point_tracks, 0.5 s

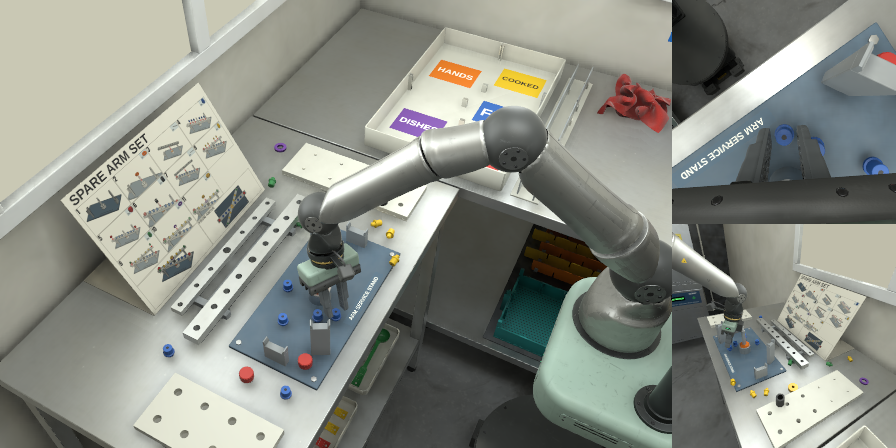R 0 164 1278, 13 82 56, -85 38 -36, 25. Camera 1089, 0 -68 -73
0: (326.4, 258.0, 1.211)
1: (344.4, 301.0, 1.286)
2: (325.1, 310.7, 1.270)

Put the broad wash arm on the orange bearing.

0: (316.8, 213.0, 1.155)
1: (338.0, 261.7, 1.230)
2: (304.8, 269.6, 1.216)
